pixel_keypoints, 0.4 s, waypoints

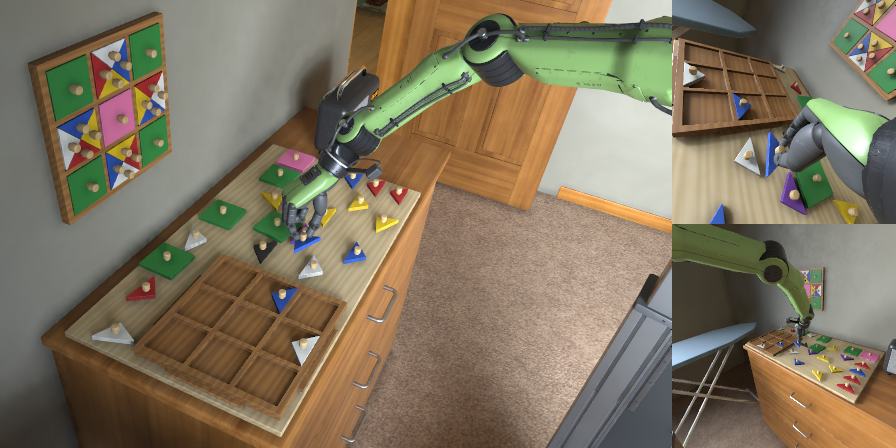R -65 17 1143, -9 82 57, -91 16 -37, 3, tips 15 34 124, 16 60 125, 6 44 72, -10 40 64. Base. Camera 802, 11 -78 -61

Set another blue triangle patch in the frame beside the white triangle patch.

R461463447454538454445536459t500501500i500497500m500500500r500500500 B500500500
